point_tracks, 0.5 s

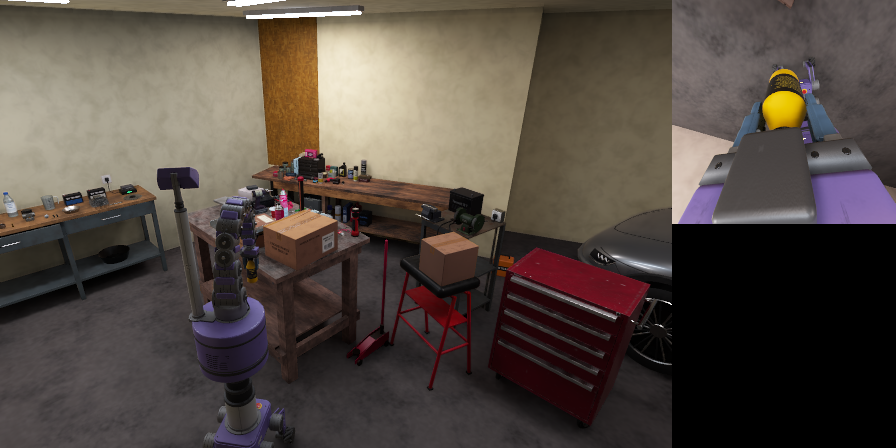R -491 248 2317, -1 92 40, 99 7 -15, 58. Base. Camera 1391, 0 -91 -40
0: (248.6, 247.3, 2.269)
1: (243.9, 265.2, 2.323)
2: (256.7, 266.4, 2.311)
base: (0.000, 0.000, 0.000)

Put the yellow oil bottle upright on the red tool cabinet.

0: (248.5, 247.2, 2.269)
1: (244.4, 265.1, 2.322)
2: (256.0, 266.2, 2.311)
base: (-0.080, -0.143, -0.055)
